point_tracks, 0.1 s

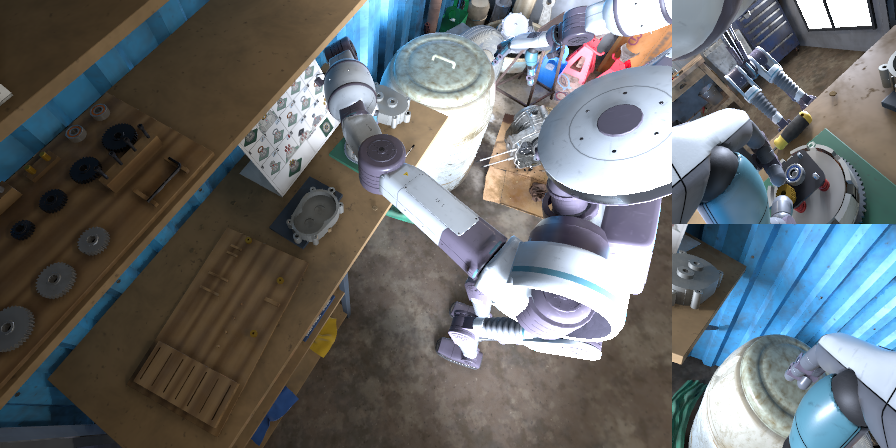R 614 -531 1369, 6 43 90, -68 -64 35, 119, tips 21 -14 152, 30 130 154, 6 130 155. L 94 -335 1361, 7 42 90, -68 -64 35, 4, tips 24 -40 133, 27 -74 135, 9 -55 84. Base. Camera 1185, -5 -43 -90
0: (525.4, 39.9, 1.261)
1: (529.6, 79.7, 1.344)
2: (495.8, 59.4, 1.393)
3: (0.021, -0.014, 0.152)
4: (0.030, 0.130, 0.154)
5: (0.006, 0.130, 0.155)
10: (362.1, 101.3, 1.252)
11: (359.9, 123.8, 1.365)
12: (364.8, 127.7, 1.357)
13: (0.024, -0.040, 0.133)
14: (0.027, -0.074, 0.135)
15: (0.009, -0.055, 0.084)
base: (0.000, 0.000, 0.000)

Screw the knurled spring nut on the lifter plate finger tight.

0: (525.3, 39.9, 1.260)
1: (529.4, 79.7, 1.344)
2: (495.7, 59.4, 1.393)
10: (362.4, 101.4, 1.253)
11: (360.1, 124.3, 1.365)
12: (364.0, 127.8, 1.358)
13: (0.025, -0.048, 0.130)
14: (0.028, -0.067, 0.132)
15: (0.009, -0.055, 0.081)
